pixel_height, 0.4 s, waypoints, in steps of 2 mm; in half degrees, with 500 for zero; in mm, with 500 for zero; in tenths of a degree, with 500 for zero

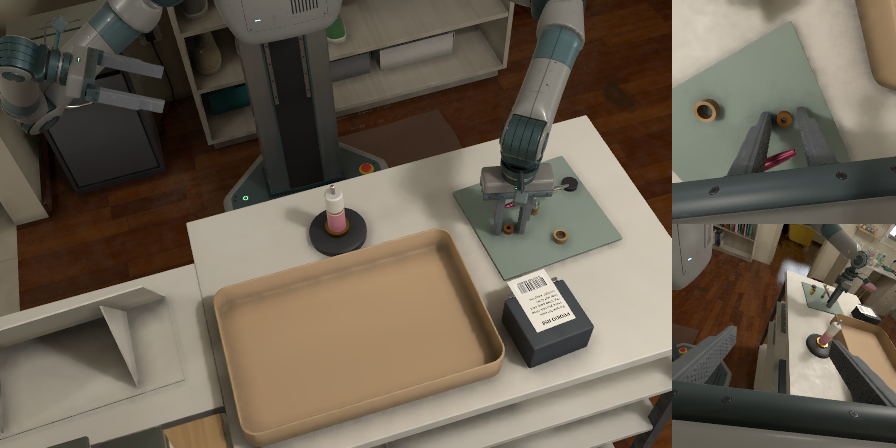R -434 1034 1138, 90 44 9, 20 -22 -95, 128. L 250 1286 945, 0 100 0, -100 0 -2, 36. Base. Camera 2189, -6 80 60, 100 8 0

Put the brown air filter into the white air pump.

R156087578 L508226452500500500464 B500500500
